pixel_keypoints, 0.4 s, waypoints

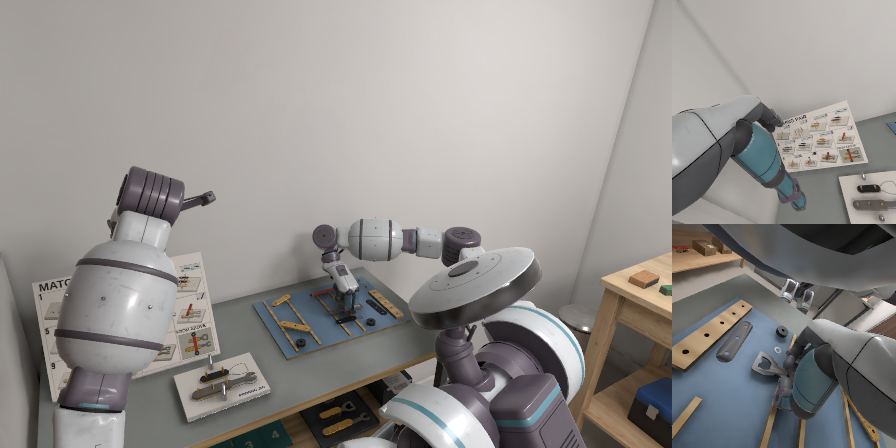R 33 288 1512, -2 93 38, 47 34 -81, 7, tips 24 37 133, 26 76 135, 9 54 86. L -381 70 896, -14 79 60, 70 51 -51, 119, tips 22 14 152, 30 -130 154, 6 -130 154. Base. Camera 884, 3 -92 -40

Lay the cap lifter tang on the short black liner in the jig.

R510571495508617493510620498t501513494i502487494m500500495 L301478500 B500500500
